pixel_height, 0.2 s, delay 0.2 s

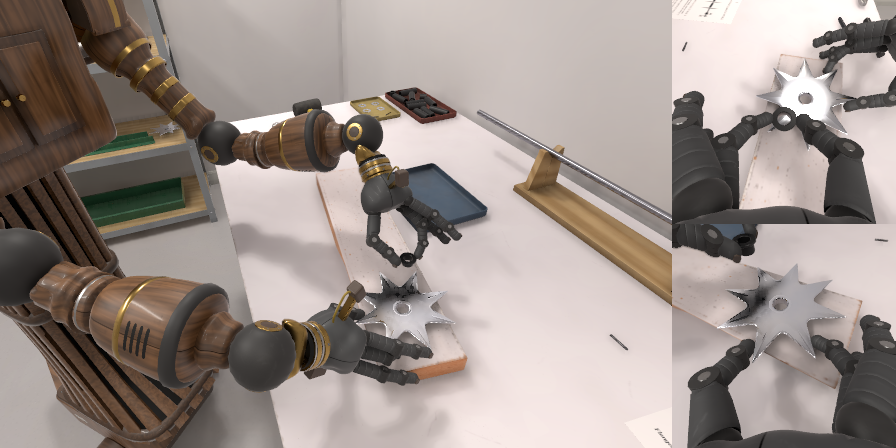R 45 516 370, 61 57 54, 67 -2 -74, 64, tips 0 -43 145, 23 88 140, 0 39 146, -23 88 140. L 107 463 492, 30 65 -70, -94 6 -34, 26, tips 0 23 145, 23 -90 138, 0 -20 146, -23 -91 138. Camera 571, -2 62 78, 100 4 0

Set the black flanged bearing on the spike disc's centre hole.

R375329055500500500485t500504499i500500500m500493499r500500500 L400283095500514500485t500497500i500501501m500505499r500499499
